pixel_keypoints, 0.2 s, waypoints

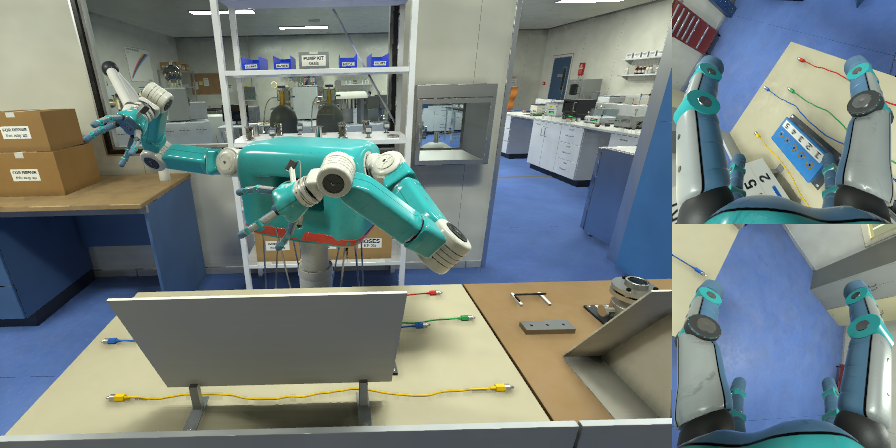R -615 -215 982, -35 78 -52, -94 -30 18, 126, tips 0 -73 123, 72 0 123, 0 72 123, -72 0 123. L -166 -9 794, -78 40 48, 32 -41 86, 126, tips 0 73 123, 73 0 123, 0 -73 123, -73 0 123. Base. Camera 582, -2 -93 -36

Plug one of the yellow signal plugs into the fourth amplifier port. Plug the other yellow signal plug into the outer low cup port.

R302340499m500500500r500500500 L464458499439475499407515499 B512496574
